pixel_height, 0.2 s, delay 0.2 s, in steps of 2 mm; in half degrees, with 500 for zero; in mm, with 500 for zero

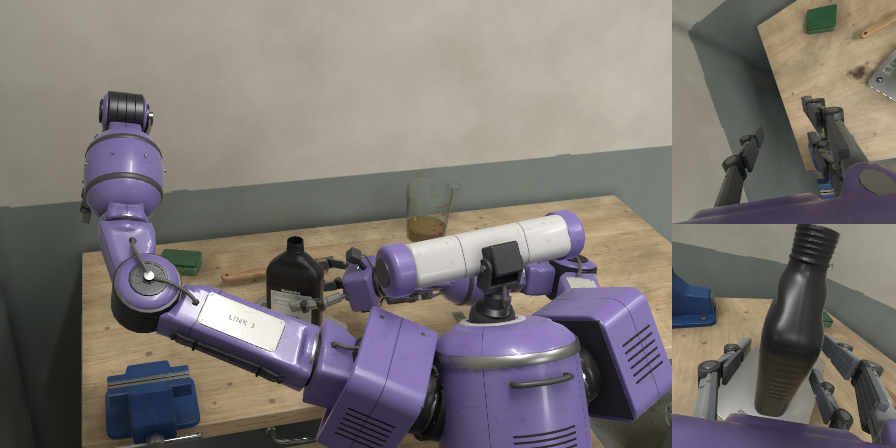R -33 974 1351, -91 35 23, 24 0 97, 92. L -402 770 1293, -26 94 21, 96 24 14, 62. Camera 1991, 2 51 86, 100 -4 0

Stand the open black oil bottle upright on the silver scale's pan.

R334284524500500500500 L107215611
